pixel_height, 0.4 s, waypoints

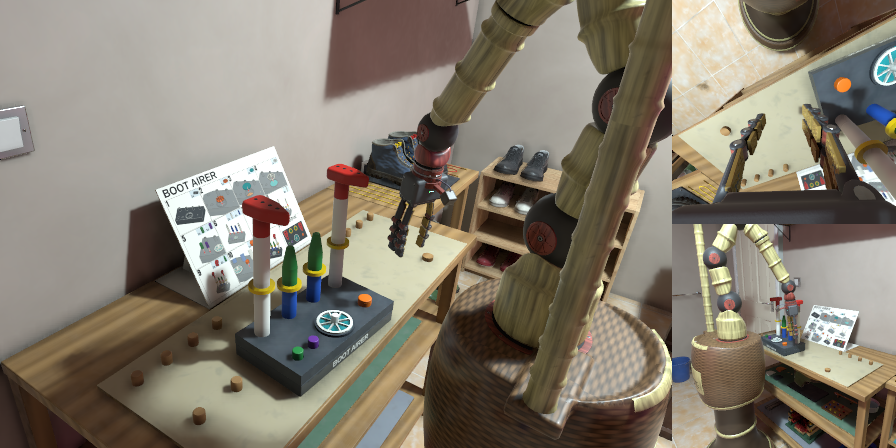R 205 562 1032, -7 99 10, -85 0 -53, 60. Camera 741, 3 45 89, 100 -6 0

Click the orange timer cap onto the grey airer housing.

done
